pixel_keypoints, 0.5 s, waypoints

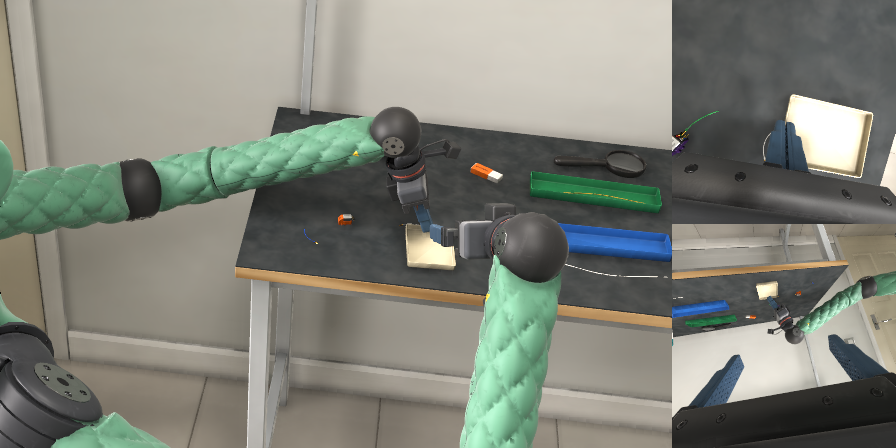R 198 10 1563, -19 -10 98, -98 3 -19, 110. L 166 -1 2050, 30 76 58, -1 61 -79, 1. Camera 2112, 7 -79 -61

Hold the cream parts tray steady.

R668523500683506500595511500 L573422499590502500590495498
